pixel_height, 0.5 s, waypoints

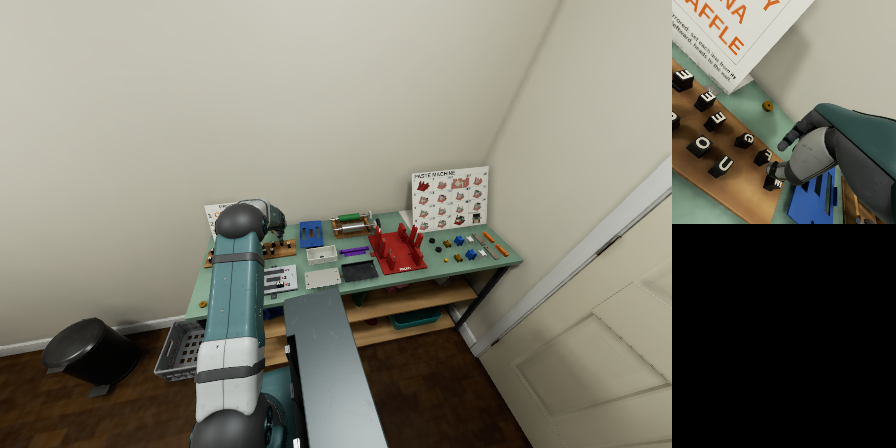R -252 736 741, 6 100 1, -20 0 98, 11, tips 15 28 125, 15 65 125, 7 44 74. Base. Head -105 41. Camera 797, 0 66 75, 100 0 0

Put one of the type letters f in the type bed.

R280239042501499500499t500500500i500500500m500500500
